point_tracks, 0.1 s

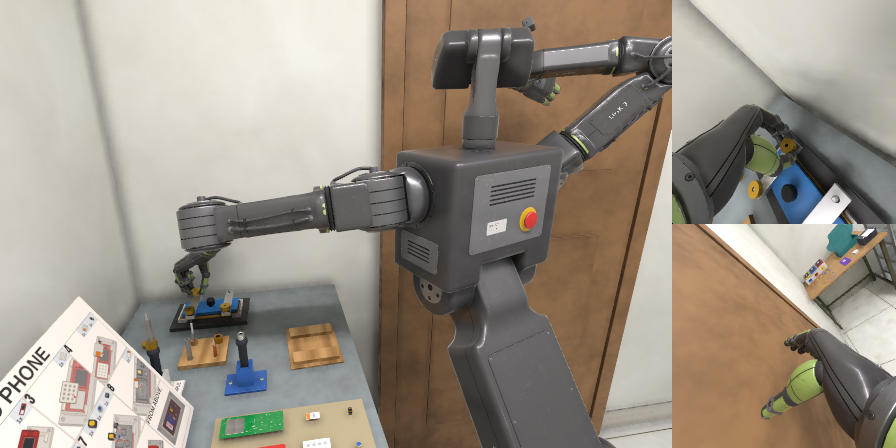R 515 -376 1065, 10 -18 98, 98 21 -6, 96, tips 15 -12 123, 21 106 124, 4 106 125, -13 107 122, -28 104 102. L -391 184 1110, 2 95 30, 98 4 -20, 18, tips 16 -31 124, 25 -64 126, 6 -64 125, -10 -43 56, -22 -42 51. Base. Camera 578, -2 -95 -32
0: (545.9, 74.5, 0.948)
1: (505.3, 79.0, 1.069)
2: (548.7, 87.1, 1.062)
3: (0.015, -0.012, 0.123)
4: (0.021, 0.106, 0.124)
5: (0.004, 0.106, 0.125)
6: (-0.013, 0.107, 0.122)
7: (-0.028, 0.104, 0.102)
10: (189.5, 248.7, 1.074)
11: (201.3, 289.2, 1.106)
12: (189.0, 288.2, 1.114)
13: (0.016, -0.031, 0.124)
14: (0.025, -0.064, 0.126)
15: (0.006, -0.064, 0.125)
16: (-0.010, -0.043, 0.056)
17: (-0.022, -0.042, 0.051)
base: (0.000, 0.000, 0.000)

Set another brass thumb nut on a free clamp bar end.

0: (545.8, 74.6, 0.947)
1: (505.3, 79.0, 1.068)
2: (548.7, 87.1, 1.062)
10: (189.3, 248.8, 1.074)
11: (198.4, 289.3, 1.107)
12: (191.5, 288.2, 1.114)
13: (0.016, -0.047, 0.119)
14: (0.023, -0.054, 0.122)
15: (0.005, -0.057, 0.122)
16: (-0.011, -0.043, 0.056)
17: (-0.021, -0.041, 0.052)
